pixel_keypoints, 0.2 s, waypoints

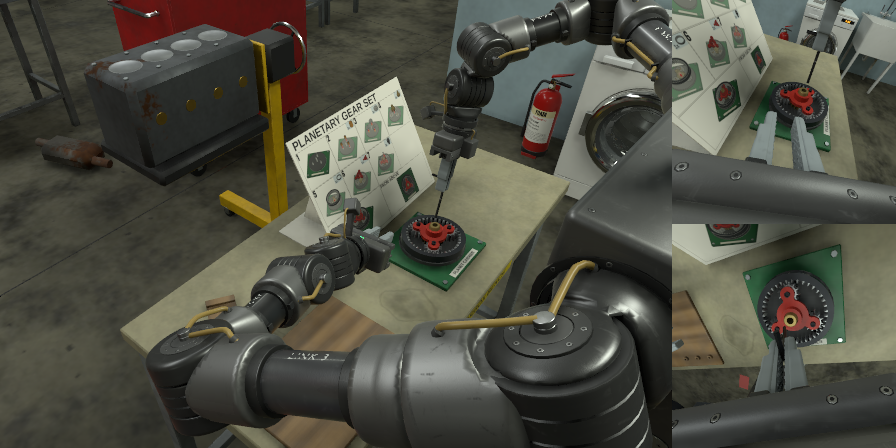R 228 -84 1106, -14 87 48, 61 -31 73, 5. L 90 23 1017, 48 -21 85, 85 34 -40, 19. Base. Camera 821, 1 -77 -64

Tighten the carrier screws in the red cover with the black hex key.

R623364493609442507614438500 L503555487541535488524524489 B500500500
